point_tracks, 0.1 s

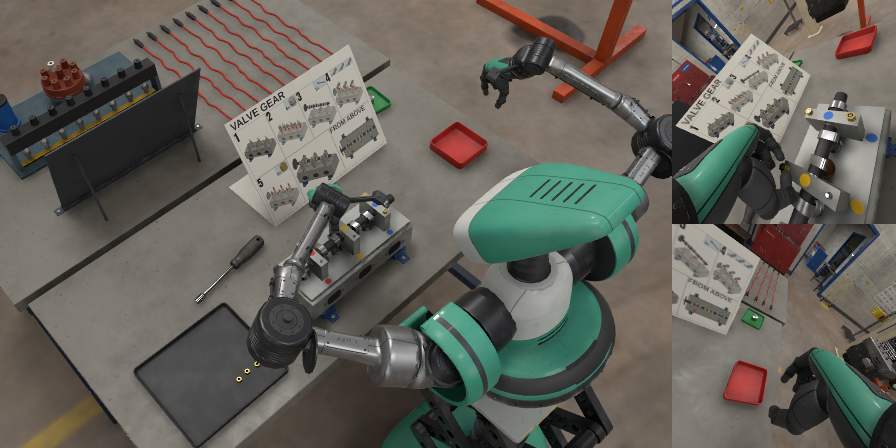R 385 -313 1678, 2 61 79, -43 -71 56, 22, tips 15 21 124, 16 72 125, 6 44 74, -10 40 66, -21 39 60. L -5 -11 1575, 1 61 79, 11 79 -61, 8, tips 17 -31 107, 18 -63 108, 7 -44 74, -10 -41 66, -21 -40 59. Base. Camera 1404, -2 -61 -80
0: (499.5, 57.0, 1.583)
1: (496.1, 101.3, 1.666)
2: (486.5, 90.9, 1.690)
3: (0.015, 0.021, 0.124)
4: (0.016, 0.072, 0.125)
5: (0.006, 0.044, 0.074)
6: (-0.010, 0.040, 0.066)
7: (-0.021, 0.039, 0.060)
10: (332.3, 184.4, 1.480)
11: (333.3, 223.1, 1.567)
12: (332.1, 213.8, 1.584)
13: (0.017, -0.031, 0.107)
14: (0.018, -0.063, 0.108)
15: (0.007, -0.044, 0.074)
16: (-0.010, -0.041, 0.066)
17: (-0.021, -0.040, 0.059)
base: (0.000, 0.000, 0.000)

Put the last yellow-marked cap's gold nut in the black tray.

0: (499.4, 57.0, 1.583)
1: (496.0, 101.3, 1.667)
2: (486.5, 90.9, 1.690)
4: (0.016, 0.073, 0.125)
10: (331.2, 184.1, 1.482)
11: (331.0, 221.7, 1.570)
12: (333.9, 214.0, 1.584)
13: (0.018, -0.035, 0.107)
14: (0.019, -0.058, 0.108)
15: (0.007, -0.043, 0.074)
17: (-0.022, -0.040, 0.058)
